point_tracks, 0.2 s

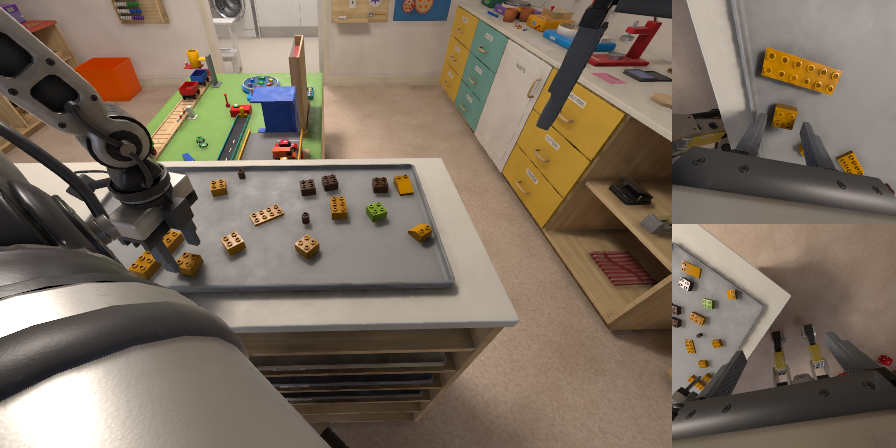R 228 -67 222, 0 70 72, 76 46 -45, 110. L -254 45 485, 0 70 71, 26 -69 68, 47. Base. Head 40 46. Camera 430, 0 -70 -72
0: (830.6, -103.5, 0.136)
1: (544.7, 109.3, 0.251)
2: (760.4, 166.9, 0.193)
10: (147.6, 194.5, 0.399)
11: (192.8, 235.8, 0.508)
12: (167.7, 266.7, 0.462)
base: (0.000, 0.000, 0.000)
head: (0.701, 0.800)

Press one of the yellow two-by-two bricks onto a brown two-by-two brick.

0: (830.7, -103.8, 0.136)
1: (544.7, 109.2, 0.251)
2: (760.4, 166.7, 0.193)
10: (147.9, 195.1, 0.400)
11: (193.0, 236.2, 0.508)
12: (168.0, 267.2, 0.463)
head: (0.698, 0.800)
